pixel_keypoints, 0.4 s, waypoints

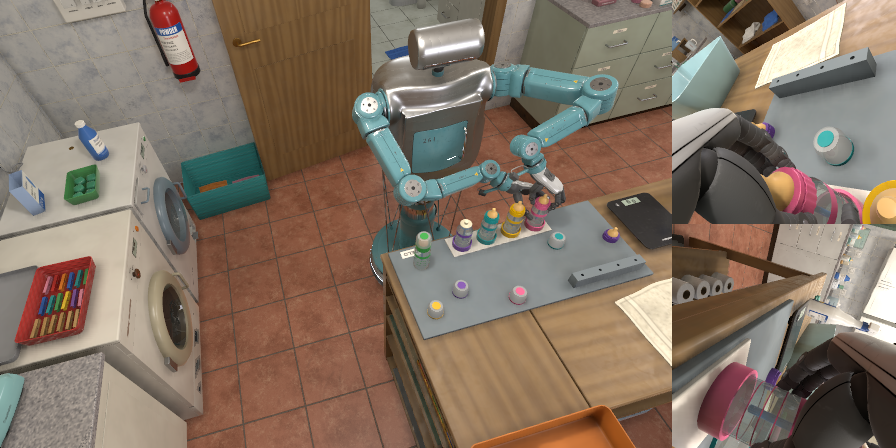R 684 -37 1425, 40 90 -18, 91 -36 21, 44, tips 15 17 124, 21 76 125, 4 75 125. L 678 -67 1377, 10 63 77, -87 -32 38, 38, tips 16 -21 124, 21 -73 125, 4 -75 125. Base. Camera 2063, -9 -64 -76

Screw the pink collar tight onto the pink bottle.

R682436500693486501704478499t505548481i499467489m501482494 L714428501699461503707474499t504455480i499532488m501518494 B500500500
